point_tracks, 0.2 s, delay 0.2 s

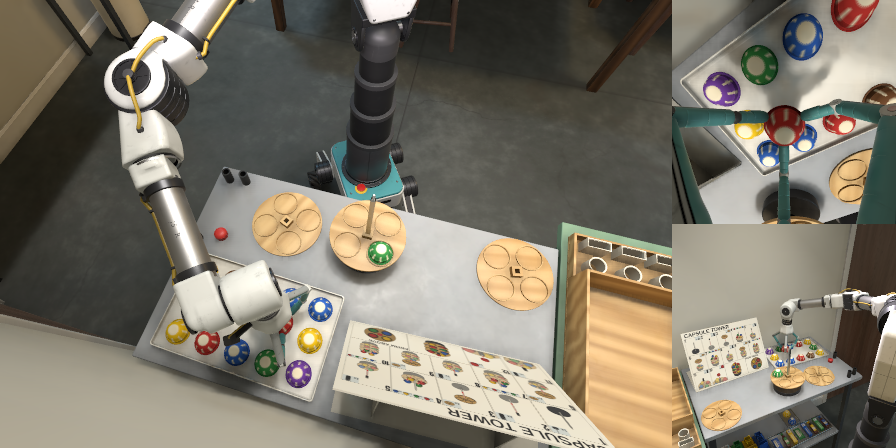R -120 222 829, 1 41 91, -21 -89 41, 48, tips 0 -29 168, 27 16 169, -27 16 169. Base. Camera 879, -1 -41 -91
0: (271.5, 312.7, 0.720)
1: (283.0, 339.2, 0.815)
2: (278.3, 308.2, 0.843)
3: (0.000, -0.029, 0.168)
4: (0.027, 0.016, 0.169)
5: (-0.027, 0.016, 0.169)
base: (0.000, 0.000, 0.000)

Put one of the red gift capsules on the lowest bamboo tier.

0: (311.9, 280.4, 0.716)
1: (317.0, 307.2, 0.815)
2: (314.3, 283.3, 0.837)
3: (0.000, -0.023, 0.166)
4: (0.016, 0.011, 0.164)
5: (-0.016, 0.011, 0.165)
